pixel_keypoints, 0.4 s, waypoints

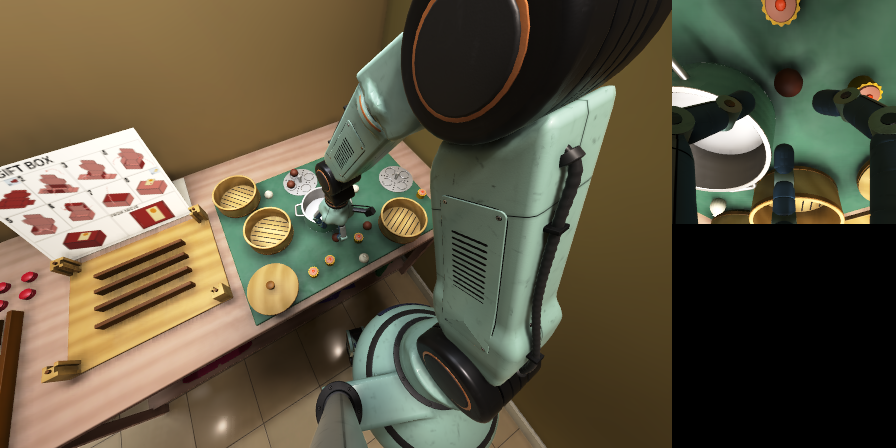R -2 8 693, -2 45 89, -62 69 -37, 51, tips 0 -34 146, 29 16 147, -29 17 146. Base. Camera 705, 0 -49 -87

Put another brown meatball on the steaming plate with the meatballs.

R500481529507496527492524522t500500500i501500500m499500500 B500500500
